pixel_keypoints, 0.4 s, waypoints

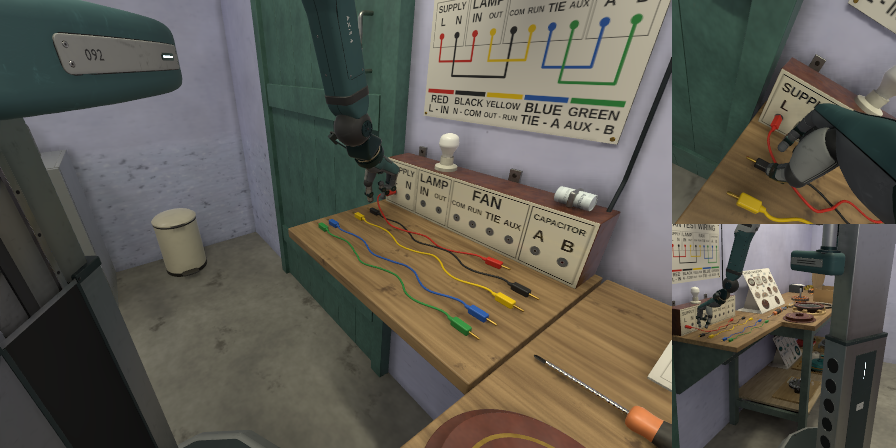R 107 -72 830, -9 76 64, 88 -24 42, 12, tips 15 28 124, 15 66 125, 7 44 74. Base. Camera 368, -2 -89 -45

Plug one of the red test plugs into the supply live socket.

R539397525526460520536456521t500500500i500500500m500500500 B500500500
